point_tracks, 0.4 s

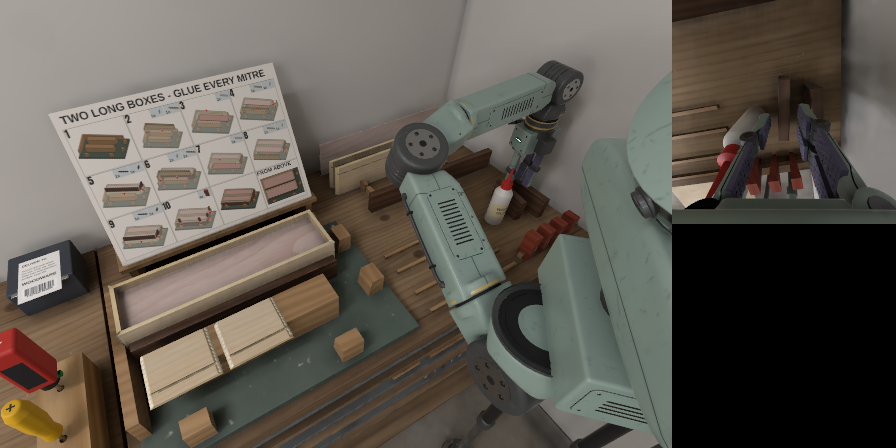R 449 -114 933, 1 70 71, 94 -24 22, 34. Base. Camera 693, -1 -70 -71
0: (533.3, 135.4, 0.848)
1: (506.7, 179.6, 0.927)
2: (524.8, 175.0, 0.939)
base: (0.000, 0.000, 0.000)

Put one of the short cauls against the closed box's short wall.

0: (530.7, 140.7, 0.858)
1: (504.6, 184.0, 0.938)
2: (522.6, 179.3, 0.949)
